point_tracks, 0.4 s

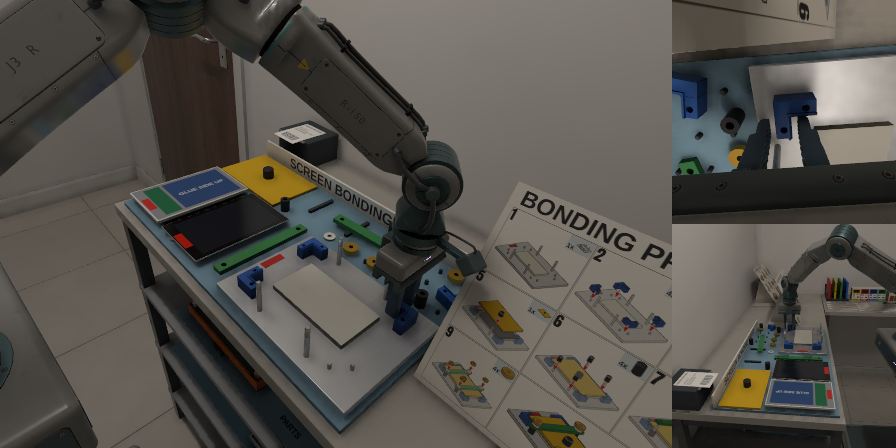R 99 122 630, -8 81 58, -71 36 -60, 27. Base. Camera 1323, 7 -81 -58
0: (414.1, 241.2, 0.560)
1: (408.5, 294.9, 0.644)
2: (389.6, 309.6, 0.616)
base: (0.000, 0.000, 0.000)

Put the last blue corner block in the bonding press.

0: (436.5, 214.3, 0.574)
1: (433.4, 275.0, 0.650)
2: (412.8, 286.2, 0.624)
